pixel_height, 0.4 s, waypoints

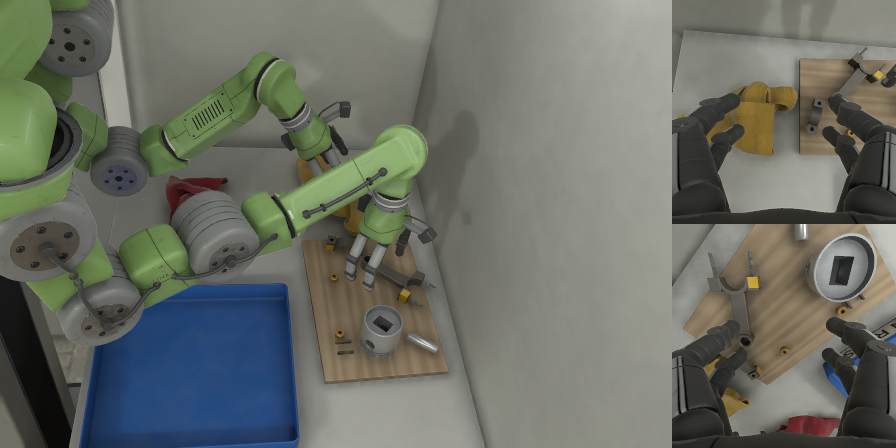R 165 888 798, 0 100 0, -56 0 -83, 86, tips 18 -52 146, 18 50 147, -18 50 147, -18 -50 147. L 95 850 990, 56 82 9, 15 0 -99, 88, tips 18 52 147, 18 -52 146, -18 -52 146, -18 52 146. Base. Camera 1011, 7 71 70, 99 -10 0

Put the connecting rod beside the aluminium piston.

R406264072500500500501t500500500i500500500m500500500r500500500 L338171160500500500501t500501501i500500500m500500500r500500500 B500500500
